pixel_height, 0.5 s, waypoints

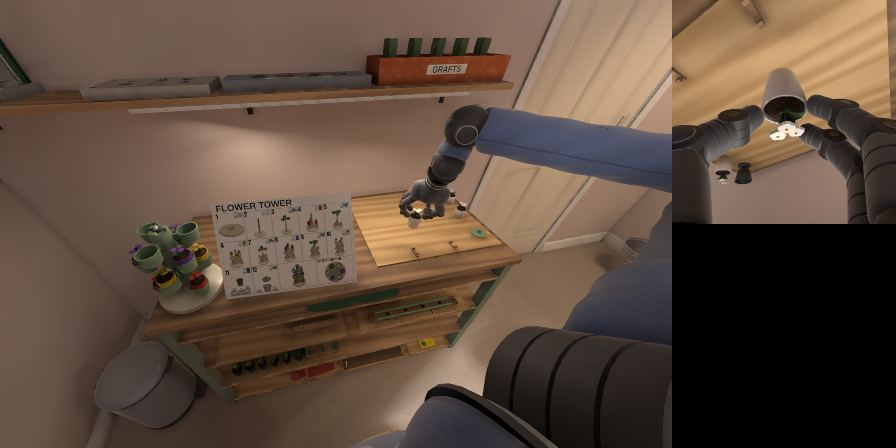R 287 491 660, 2 90 43, -93 -14 34, 36, tips 0 -31 177, 15 30 178, -15 25 177. Base. Head -25 39. Camera 648, 0 63 77, 100 0 0

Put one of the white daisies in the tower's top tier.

R394216188496499503485t500504499i500496499m500501500 E501500
